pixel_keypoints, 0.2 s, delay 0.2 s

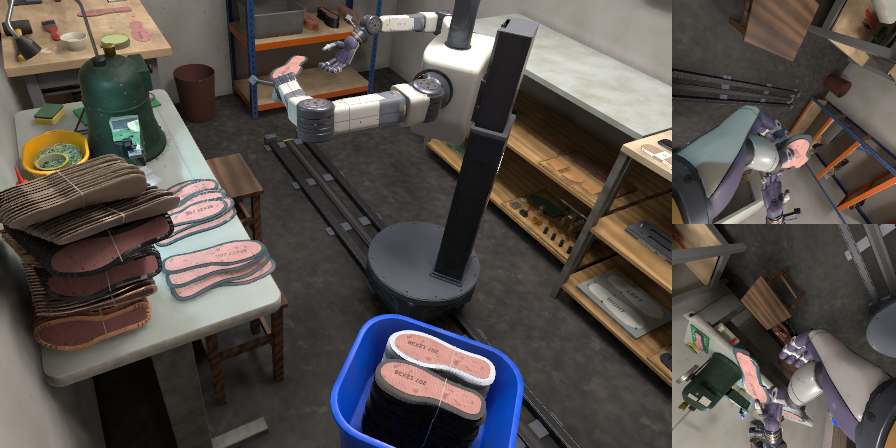R -46 -627 1938, -78 35 -51, -16 68 71, 47, tips 15 16 124, 21 78 126, 4 78 126, -13 78 122, -28 80 109. L -192 -499 1774, -1 -74 67, 23 -65 -72, 0, tips 15 -38 124, 21 -54 125, 5 -51 125, -12 -48 121, -27 -50 109. Base. Camera 1706, 6 -76 -65

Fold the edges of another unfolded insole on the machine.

R496239517476240514475259507t500508500i500490500m500491500r500493500l500494500 L442313500444278498444289502t498488495i499505498m500504498r500501500l500500500 B500500500
